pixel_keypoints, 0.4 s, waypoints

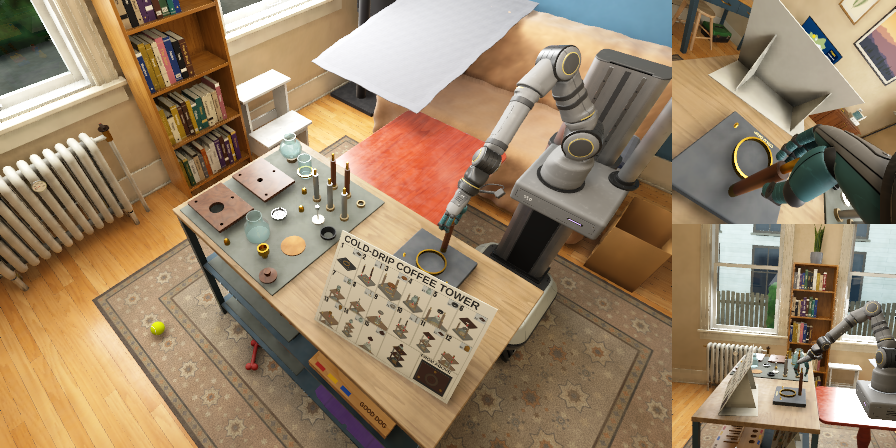R 350 4 1200, 1 66 75, -78 48 -40, 31, tips 13 18 105, 18 62 106, 3 62 106. Base. Camera 1063, -1 -66 -75

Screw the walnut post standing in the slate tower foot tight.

R622459500617496497608504502t500507500i499493500m500494500 B500500500
